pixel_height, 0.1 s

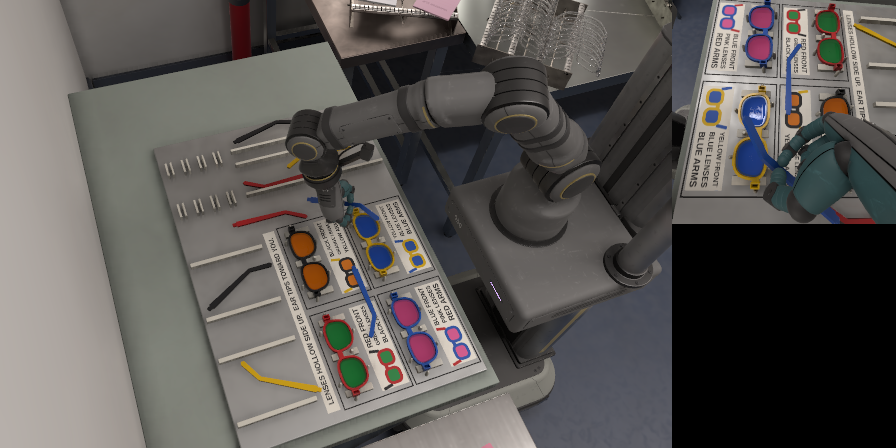R 111 991 651, 46 74 50, -10 60 -79, 0, tips 15 29 90, 17 46 92, 5 38 53. Base. Camera 1088, 7 85 52, 100 -9 0

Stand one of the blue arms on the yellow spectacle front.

R352200101508478481500t501506497i501494497m500500500 B500500500
